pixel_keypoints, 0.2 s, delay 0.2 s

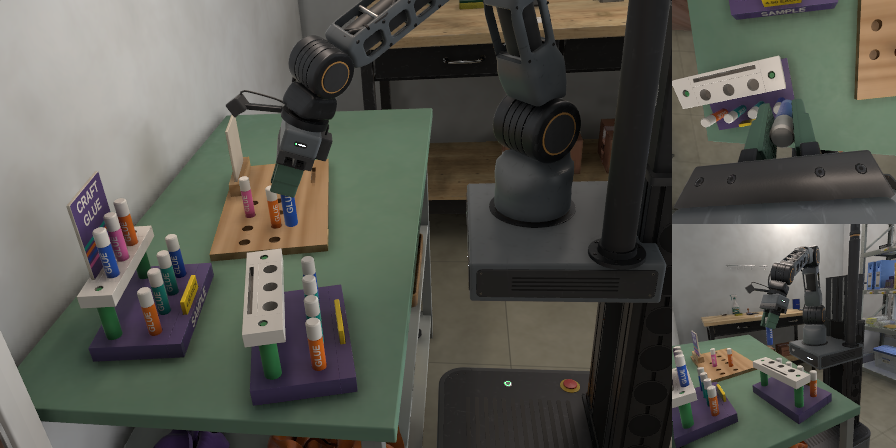R -79 -63 1018, -31 83 46, -5 -50 86, 20. Base. Camera 678, -10 -86 -49

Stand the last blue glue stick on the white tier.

R451396386426518396429498396
